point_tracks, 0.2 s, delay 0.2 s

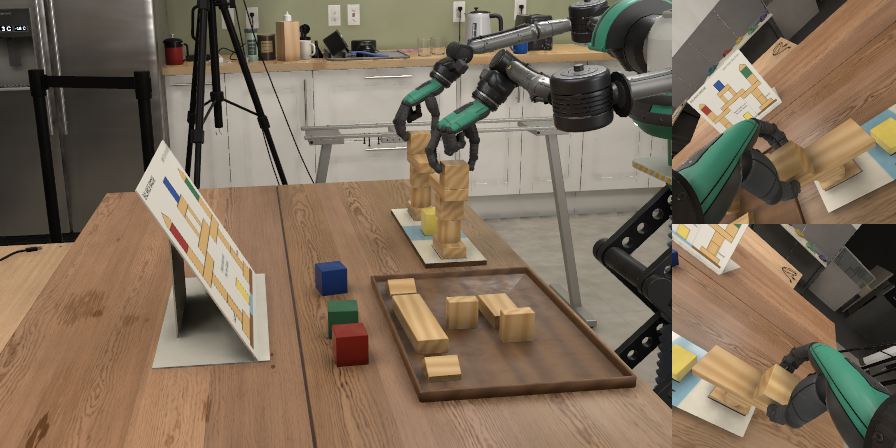R 203 -221 2096, 3 97 25, -100 5 -8, 52, tips 15 12 125, 24 80 126, 7 80 126, -10 43 56, -22 42 51. L 242 -121 1743, 2 96 27, 100 -4 9, 52, tips 14 -13 125, 24 -80 125, 6 -80 126, -10 -43 56, -22 -42 51. Base. Camera 580, -2 -96 -28
0: (417.4, 84.6, 2.066)
1: (431.9, 133.1, 2.099)
2: (402.9, 134.2, 2.094)
3: (0.015, 0.012, 0.125)
4: (0.024, 0.080, 0.126)
5: (0.007, 0.080, 0.126)
6: (-0.010, 0.043, 0.056)
7: (-0.022, 0.042, 0.051)
10: (454.1, 105.5, 1.710)
11: (470.1, 163.3, 1.746)
12: (435.5, 164.5, 1.740)
13: (0.014, -0.013, 0.125)
14: (0.024, -0.080, 0.125)
15: (0.006, -0.080, 0.126)
16: (-0.010, -0.043, 0.056)
17: (-0.022, -0.042, 0.051)
base: (0.000, 0.000, 0.000)

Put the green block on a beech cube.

0: (416.4, 70.3, 2.041)
1: (432.0, 119.6, 2.074)
2: (401.0, 120.7, 2.068)
3: (0.015, 0.010, 0.125)
4: (0.024, 0.082, 0.126)
5: (0.006, 0.082, 0.126)
6: (-0.010, 0.041, 0.062)
7: (-0.021, 0.039, 0.057)
10: (453.6, 90.6, 1.695)
11: (470.7, 149.2, 1.731)
12: (433.6, 150.4, 1.725)
13: (0.015, -0.011, 0.125)
14: (0.024, -0.082, 0.125)
15: (0.006, -0.083, 0.126)
16: (-0.010, -0.040, 0.061)
17: (-0.021, -0.040, 0.055)
